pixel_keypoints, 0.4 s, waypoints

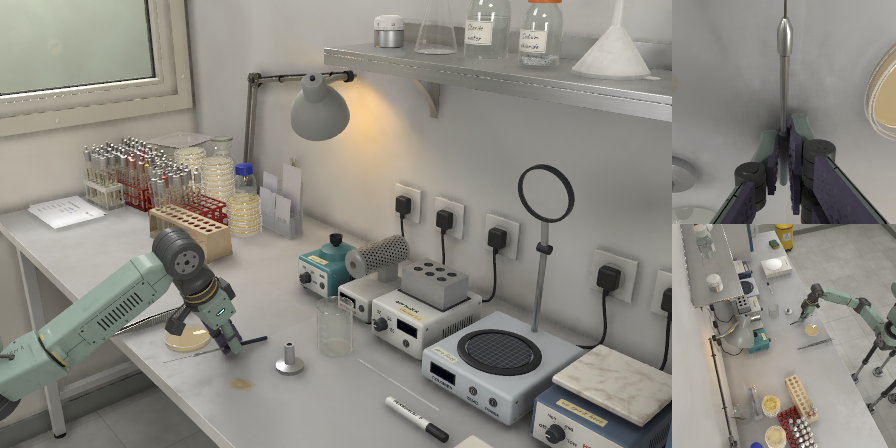R -196 226 1244, 26 72 64, -67 -34 66, 6. Camera 1494, 0 -93 -37

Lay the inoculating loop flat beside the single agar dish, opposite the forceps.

R372615500401683497390669503
